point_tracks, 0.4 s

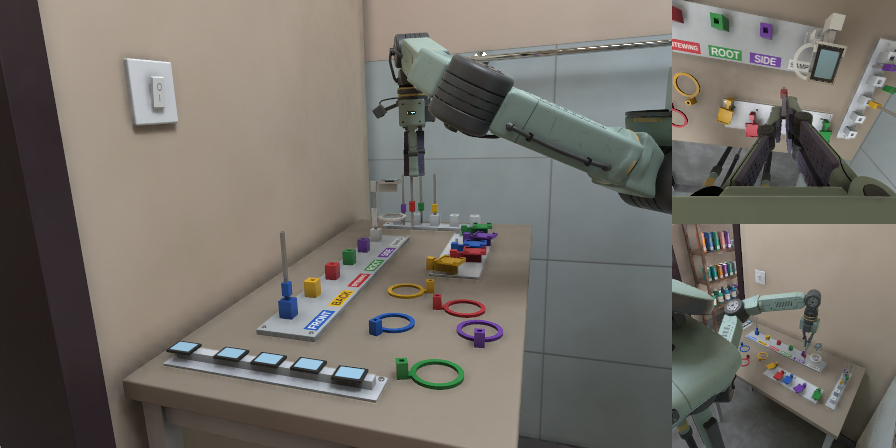R 170 -121 1087, 6 97 23, 23 -24 94, 4. Base. Camera 324, -5 -97 -22
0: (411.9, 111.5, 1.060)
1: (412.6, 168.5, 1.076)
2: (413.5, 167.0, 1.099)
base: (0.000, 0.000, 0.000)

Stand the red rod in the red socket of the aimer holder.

0: (381.6, 112.8, 0.983)
1: (382.7, 173.9, 1.001)
2: (384.7, 172.6, 1.019)
